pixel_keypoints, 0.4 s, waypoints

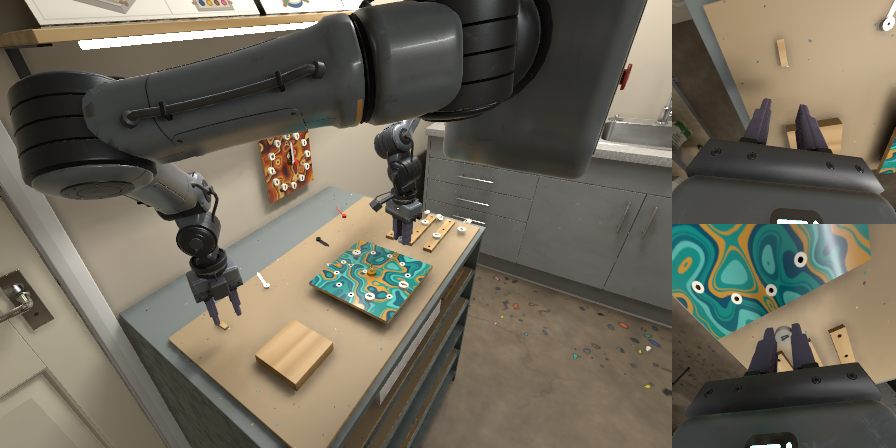R 193 39 970, 7 85 52, -57 -39 72, 23. L -240 194 731, 7 85 52, 85 -32 42, 36. Base. Camera 633, -7 -85 -52

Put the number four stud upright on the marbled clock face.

R567486430569545443564541427 L376567500 B500500500
